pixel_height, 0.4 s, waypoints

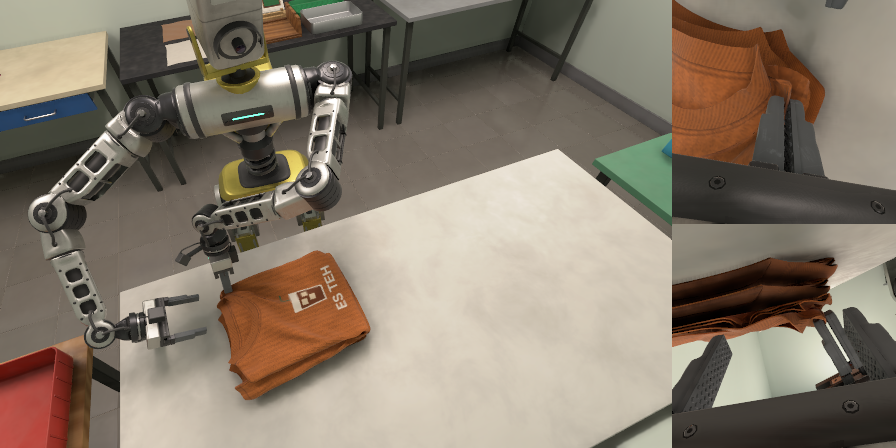R -391 844 397, 84 38 39, -42 0 91, 90. L -327 839 473, 2 93 -36, -44 33 83, 3. Base. Camera 912, -3 78 63, 100 4 0

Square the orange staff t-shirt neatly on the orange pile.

R197313068 L226285074499500499522 B500500500
